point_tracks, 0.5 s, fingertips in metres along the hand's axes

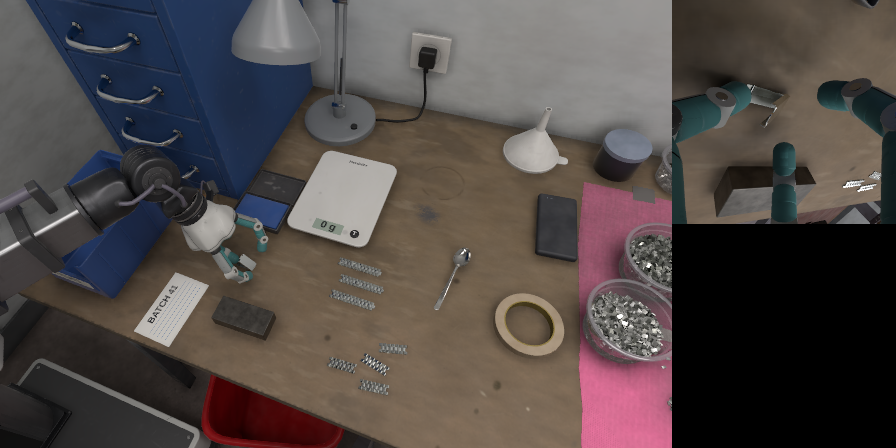R -167 65 826, 43 57 70, 83 4 -55, 51, tips 0 -33 146, 29 17 147, -29 17 147. Camera 727, -6 -58 -81
0: (203.9, 221.2, 0.742)
1: (231.7, 256.7, 0.846)
2: (259.5, 259.9, 0.806)
3 thumb: (0.000, -0.033, 0.146)
4 index: (0.029, 0.017, 0.147)
5 middle: (-0.029, 0.017, 0.147)

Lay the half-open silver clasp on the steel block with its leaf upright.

0: (204.4, 221.9, 0.741)
1: (234.0, 257.4, 0.841)
2: (258.3, 259.7, 0.808)
3 thumb: (0.000, -0.029, 0.146)
4 index: (0.025, 0.014, 0.147)
5 middle: (-0.025, 0.015, 0.147)
